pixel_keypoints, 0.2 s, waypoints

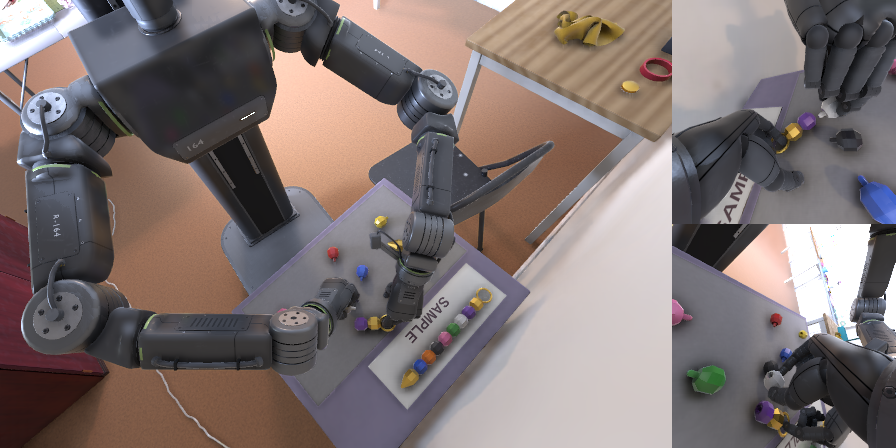R 16 158 661, 42 45 79, 14 -89 44, 10, tips 13 23 104, 13 53 105, 6 37 55, -8 33 50, -18 34 45. L 101 170 683, -15 37 92, 12 -91 39, 26, tips 13 -12 105, 12 -66 106, 5 -37 62, -9 -34 55, -18 -33 50. Base. Camera 711, -9 -45 -89

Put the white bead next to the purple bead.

R475628506504654514504637507t501512497i502488496m500500498r500500499l500501499 L569608500550605502548643498t500500500i500500500m500500500r500499500l500500500 B500500500
